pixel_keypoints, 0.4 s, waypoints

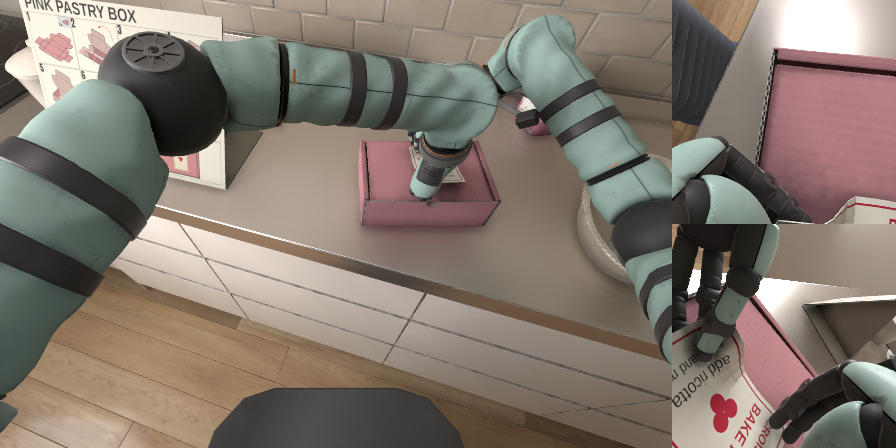R 179 -146 580, 1 49 87, -100 -3 2, 31, tips 13 17 105, 18 62 106, 3 61 105. L 166 -78 534, 43 -13 89, 35 -89 -30, 0, tips 12 -33 104, 17 -39 104, 3 -42 105. Base. Head 0 49. Camera 488, 0 -57 -82

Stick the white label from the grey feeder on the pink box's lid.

R613311520608391517578389517t500500500m500499500 L582431498t505492497i499507497m500502499 B500500500
